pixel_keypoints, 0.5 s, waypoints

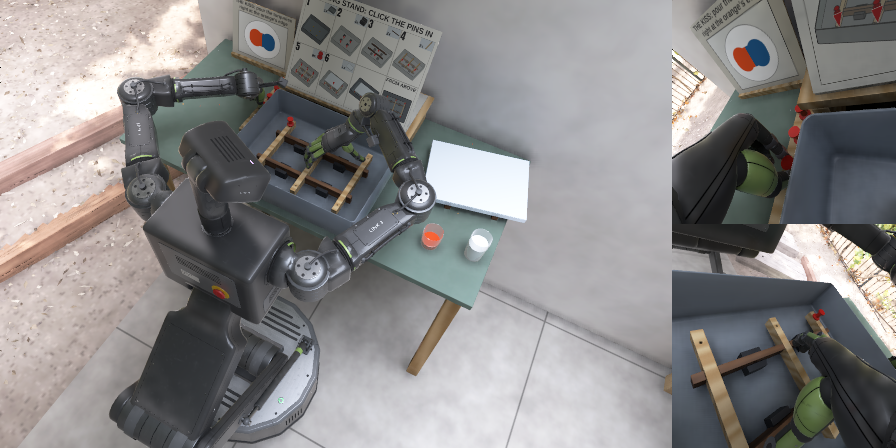R -2 -174 1467, -1 58 81, -99 10 -8, 96, tips 15 -33 109, 21 126 110, 4 126 112, -13 128 107, -30 122 87. L -244 -390 1637, 4 49 87, 13 86 -49, 2, tips 15 -34 125, 16 -58 127, 7 -43 74, -10 -40 66, -22 -40 60. Base. Camera 2002, 6 -55 -84

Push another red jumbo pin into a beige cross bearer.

Rt501500500i500500500m500499500r500500500l500501499 L417264477424309480424305477t501495498i500505497m500500496r500500496l501500496 B500500500
